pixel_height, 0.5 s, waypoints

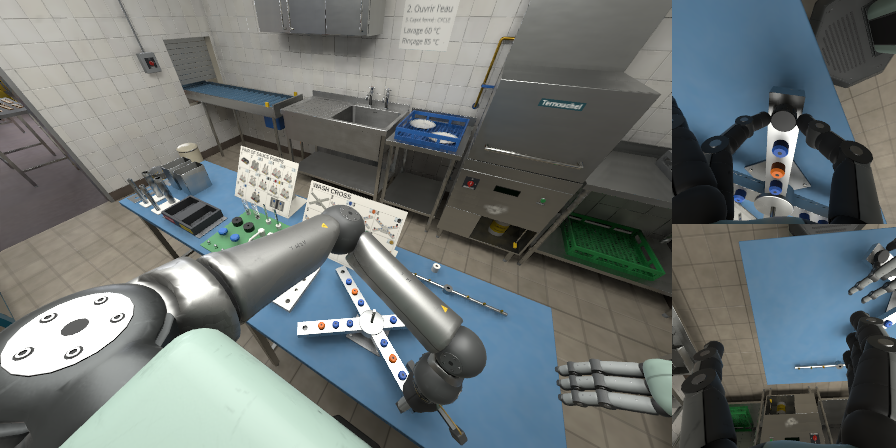R 450 452 51, 0 100 0, -86 0 50, 126, tips 0 -75 145, 23 74 147, 0 74 147, -23 74 147. L 199 698 110, 10 99 4, -89 10 -43, 26, tips 0 23 145, 23 -103 129, 0 -21 147, -23 -101 130. Base. Head 30 43. Camera 787, 0 69 73, 100 0 0

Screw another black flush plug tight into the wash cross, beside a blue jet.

R626411335500500500500t500500500i500500500m500500500r500500500 L415396089500499500481t500486496i500505504m500520493r500504503 B500500500
